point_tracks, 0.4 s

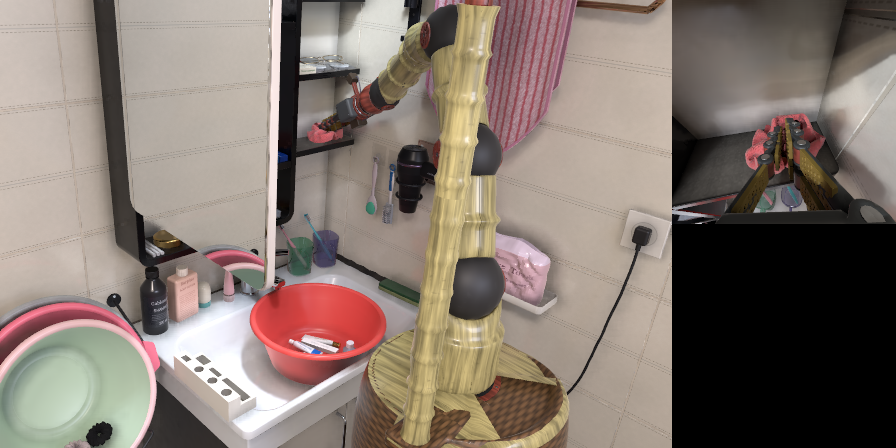R -28 -280 1719, -55 17 82, 80 -20 57, 5. Camera 971, 6 -91 -40
0: (348.8, 111.9, 1.621)
1: (321.6, 125.6, 1.712)
2: (328.6, 124.7, 1.726)

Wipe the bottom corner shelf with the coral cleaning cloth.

0: (363.7, 119.7, 1.619)
1: (339.4, 128.5, 1.720)
2: (345.4, 127.9, 1.729)
